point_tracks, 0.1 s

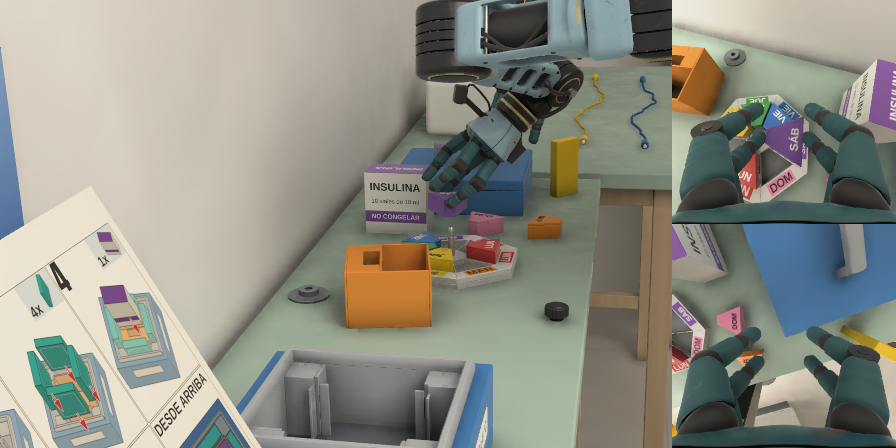R 286 -137 1788, -5 92 38, 54 -30 79, 46, tips 19 -31 131, 19 31 131, -19 31 131, -19 -31 131. L 155 -55 1628, -69 70 14, -8 -28 96, 41, tips 19 29 131, 19 -29 131, -19 -28 131, -19 29 131. Base. Camera 545, -4 -95 -30
0: (522.5, 63.6, 1.742)
1: (505.4, 142.0, 1.762)
2: (522.7, 132.2, 1.814)
3: (0.019, -0.031, 0.131)
4: (0.019, 0.031, 0.131)
5: (-0.019, 0.031, 0.131)
6: (-0.019, -0.031, 0.131)
10: (500.6, 125.9, 1.610)
11: (437.9, 180.1, 1.657)
12: (445.1, 190.3, 1.598)
13: (0.019, 0.029, 0.131)
14: (0.019, -0.029, 0.131)
15: (-0.019, -0.028, 0.131)
16: (-0.019, 0.029, 0.131)
base: (0.000, 0.000, 0.000)

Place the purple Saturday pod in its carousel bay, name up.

0: (522.5, 63.6, 1.742)
1: (505.4, 142.1, 1.762)
2: (522.7, 132.2, 1.814)
3: (0.019, -0.032, 0.131)
4: (0.019, 0.032, 0.131)
6: (-0.019, -0.032, 0.131)
10: (500.0, 131.8, 1.613)
11: (437.4, 185.8, 1.659)
12: (444.6, 196.2, 1.601)
15: (-0.019, -0.025, 0.130)
16: (-0.019, 0.025, 0.130)
base: (0.000, 0.000, -0.001)
